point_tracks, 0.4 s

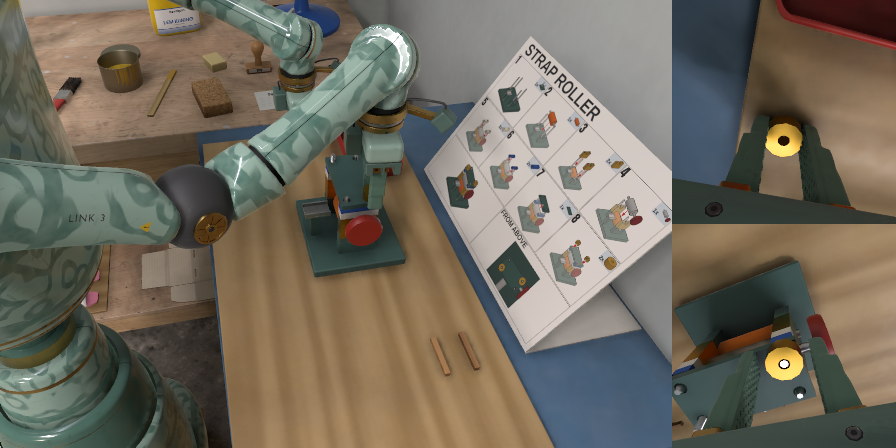R 54 -51 824, -3 71 70, 10 70 -70, 40. L -73 -171 1115, -2 71 70, 23 69 -69, 25. Base. Camera 686, 3 -71 -70
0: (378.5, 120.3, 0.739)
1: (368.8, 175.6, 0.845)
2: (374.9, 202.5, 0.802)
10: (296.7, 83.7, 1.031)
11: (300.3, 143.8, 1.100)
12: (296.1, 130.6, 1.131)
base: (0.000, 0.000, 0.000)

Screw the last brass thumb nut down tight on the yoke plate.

0: (386.8, 98.4, 0.700)
1: (367.9, 160.5, 0.803)
2: (390.2, 185.1, 0.766)
10: (296.9, 61.4, 0.996)
11: (300.3, 123.3, 1.069)
12: (295.6, 113.0, 1.093)
